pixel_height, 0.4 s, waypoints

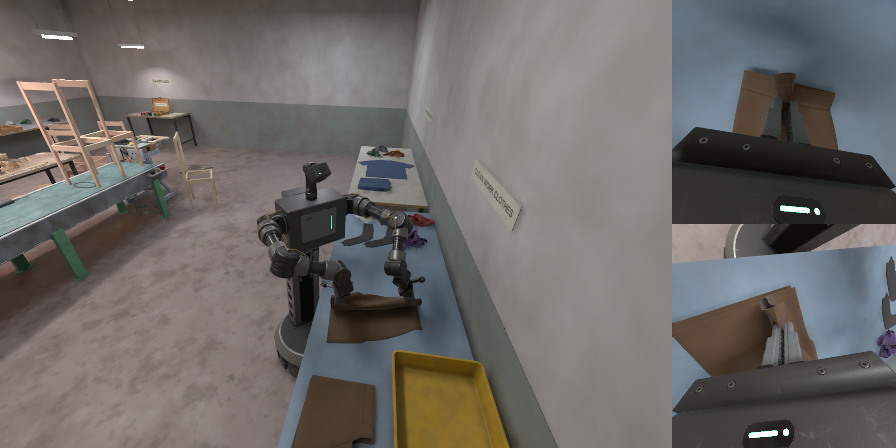R 33 1016 1022, -7 84 55, 10 -54 84, 4. L 417 1060 1049, 43 88 19, -3 22 -97, 9. Base. Camera 1180, 1 50 86, 100 -2 0

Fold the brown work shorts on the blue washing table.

R337304137498500499498 L412303106501500499499 B500500500
